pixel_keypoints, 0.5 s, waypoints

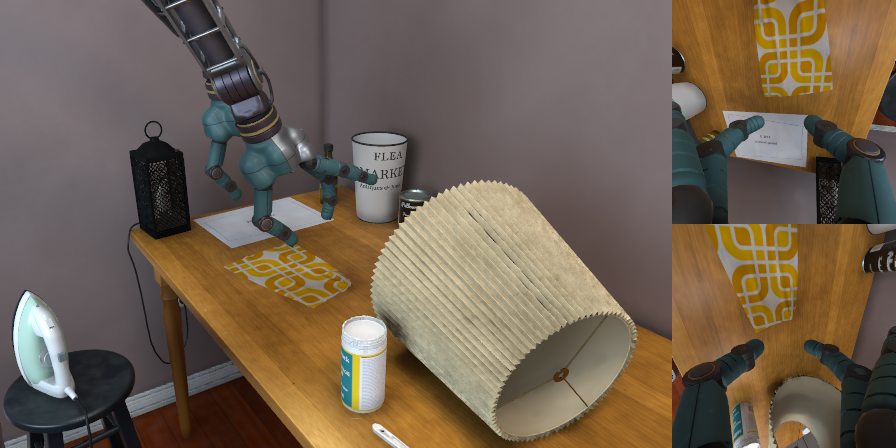R -62 -4 1237, 34 75 57, 76 -58 30, 69, tips 0 -50 232, 37 165 206, 0 48 235, -37 164 207. L -215 -106 1457, 19 85 49, -81 41 -41, 69, tips 0 50 232, 37 -164 207, 0 -47 235, -37 -157 213. Camera 662, 0 -92 -38

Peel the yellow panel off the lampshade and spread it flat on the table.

R432401465437490463472453467t500499500i500500500m500500500r500500500 L386345475381424473416403477t500501500m500500500r500493494
